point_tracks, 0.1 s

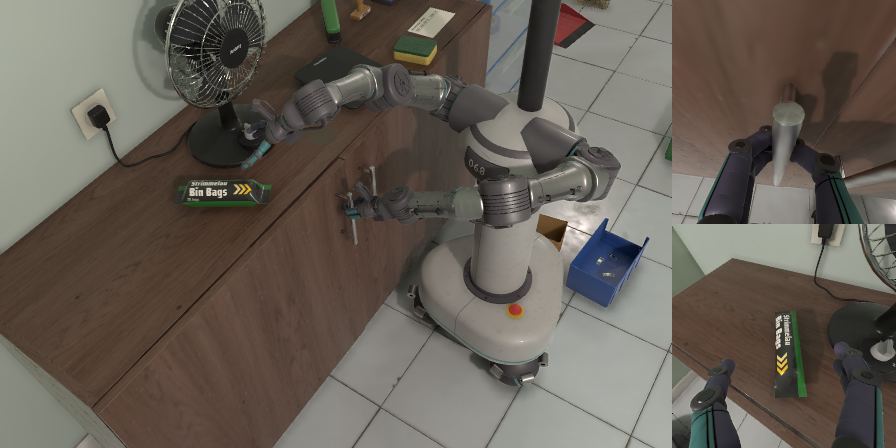R -163 -144 1200, -74 39 55, 7 -76 65, 81, tips 0 -47 96, 8 45 97, -8 45 97. L 25 -37 1417, -67 1 74, 54 -67 50, 0, tips 0 -1 94, 8 0 94, -8 -1 96. Camera 1728, -10 -65 -75
0: (293.2, 116.0, 1.134)
1: (244.5, 165.4, 1.167)
2: (253.1, 129.3, 1.232)
3: (0.000, -0.047, 0.096)
4: (0.008, 0.045, 0.097)
5: (-0.008, 0.045, 0.097)
10: (385.2, 204.7, 1.328)
11: (348.5, 203.6, 1.422)
12: (343.7, 209.4, 1.412)
13: (0.000, -0.001, 0.094)
14: (0.008, 0.000, 0.094)
15: (-0.008, -0.001, 0.096)

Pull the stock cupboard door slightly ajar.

0: (293.3, 116.0, 1.134)
1: (244.5, 165.6, 1.167)
2: (253.1, 129.2, 1.232)
3: (0.000, -0.046, 0.096)
5: (-0.008, 0.046, 0.097)
10: (389.8, 207.6, 1.320)
11: (352.8, 206.1, 1.415)
12: (348.0, 212.0, 1.405)
13: (0.000, -0.016, 0.084)
14: (0.008, 0.010, 0.089)
15: (-0.008, 0.014, 0.087)
